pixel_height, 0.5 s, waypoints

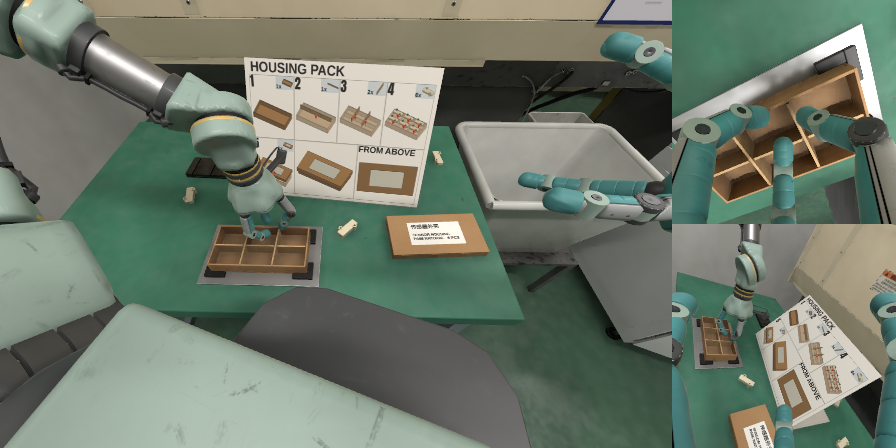R 218 156 205, -86 7 50, 51 5 86, 142, tips 0 -82 147, 71 41 147, -71 41 147. L -137 442 322, 7 100 4, 100 -7 5, 25, tips 0 20 147, 18 -12 147, -16 -10 146. Base. Head 19 53. Camera 503, 0 81 59, 100 0 0

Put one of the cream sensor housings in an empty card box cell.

R565146347500500500500 L245195077536429492507t500503500i502499500m496498500 B500500500
